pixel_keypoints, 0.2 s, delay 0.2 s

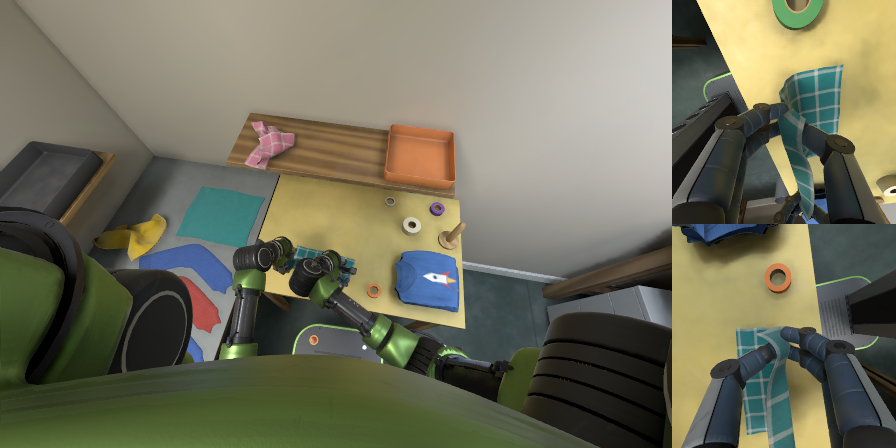R 27 179 851, 38 48 79, -25 88 -41, 0, tips 0 -5 141, 12 5 144, -12 5 144. L -162 136 873, 6 46 89, 50 -78 37, 0, tips 0 3 141, 12 -4 144, -12 -4 145. Base. Camera 957, 0 -46 -89

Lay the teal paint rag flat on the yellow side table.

R492573518506587515504596514t500513492i500489494m500489494 L443552518453567515449574514t500487492i500512494m500512494 B500500500
